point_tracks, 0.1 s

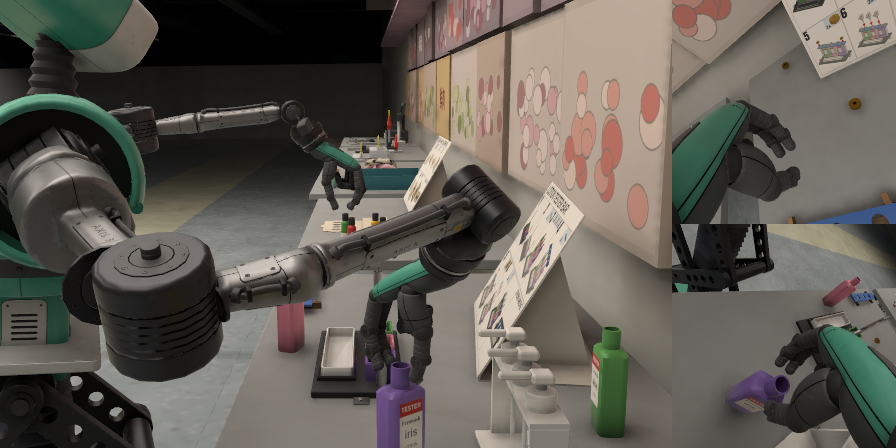R 72 160 850, 1 98 17, -59 -13 80, 40, tips 15 19 124, 24 74 125, 6 74 125, -10 40 66, -21 39 60. L 15 -44 1602, 1 99 17, -99 3 -10, 18, tips 15 -30 124, 24 -63 125, 6 -63 125, -10 -40 66, -22 -39 59. Base. Camera 1297, -1 -98 -17
0: (398.8, 260.2, 0.830)
1: (416.1, 370.7, 0.826)
2: (381.6, 355.9, 0.874)
3: (0.015, 0.019, 0.124)
4: (0.024, 0.074, 0.125)
5: (0.006, 0.074, 0.125)
6: (-0.010, 0.040, 0.066)
7: (-0.021, 0.039, 0.060)
10: (341.7, 146.6, 1.582)
11: (333.3, 202.9, 1.600)
12: (350.7, 202.5, 1.604)
13: (0.015, -0.030, 0.124)
14: (0.024, -0.063, 0.125)
15: (0.006, -0.063, 0.125)
16: (-0.010, -0.040, 0.066)
17: (-0.022, -0.039, 0.059)
base: (0.000, 0.000, 0.000)

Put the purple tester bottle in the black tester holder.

0: (398.8, 268.4, 0.831)
1: (409.5, 375.7, 0.837)
2: (387.9, 366.2, 0.867)
3: (0.015, 0.031, 0.124)
4: (0.024, 0.062, 0.125)
5: (0.006, 0.062, 0.125)
6: (-0.010, 0.040, 0.067)
7: (-0.022, 0.040, 0.060)
15: (0.006, -0.062, 0.125)
17: (-0.021, -0.039, 0.059)
